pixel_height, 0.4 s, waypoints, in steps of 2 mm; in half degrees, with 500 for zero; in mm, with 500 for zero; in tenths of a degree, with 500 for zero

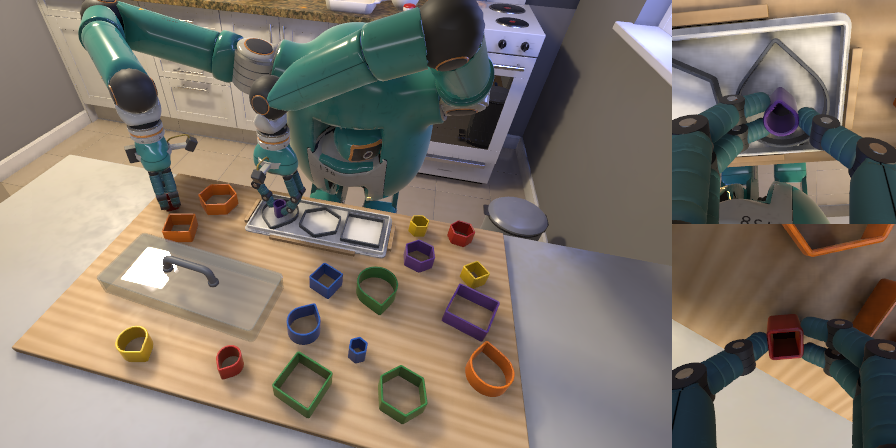R -341 521 628, -1 100 0, 45 0 -89, 23, tips 0 -19 144, 12 21 145, -12 20 145. L -102 518 613, 0 100 -1, -93 0 37, 19, tips 0 18 145, 12 -19 146, -12 -18 146. Base. Camera 1424, 3 68 73, 100 -4 0

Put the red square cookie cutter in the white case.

R168196451500500499483t500525489i500481493m500481493 L278203453500500500508t500505500i500495500m500495500 B500500500
